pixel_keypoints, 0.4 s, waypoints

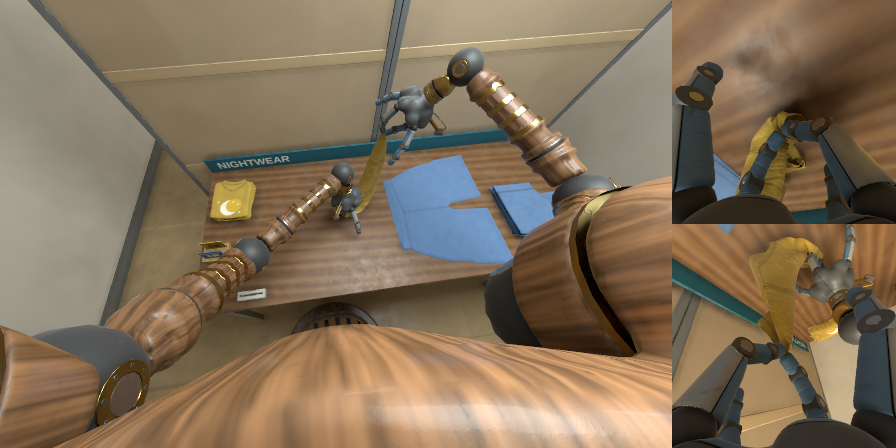R 174 -328 793, -53 23 81, -83 3 -55, 0, tips 0 -11 176, 115 0 177, 0 5 173, -116 0 177. L 56 -60 1053, 11 42 90, -91 41 -8, 0, tips 0 9 176, 115 0 177, 0 -11 176, -116 0 177. Base. Camera 969, 0 -45 -89

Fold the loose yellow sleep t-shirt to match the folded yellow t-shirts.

R575325496t500521485i501500500m500474479r500500500 L495457478499477482503474480t500479485i500500500m500531475r500500500 B500500500
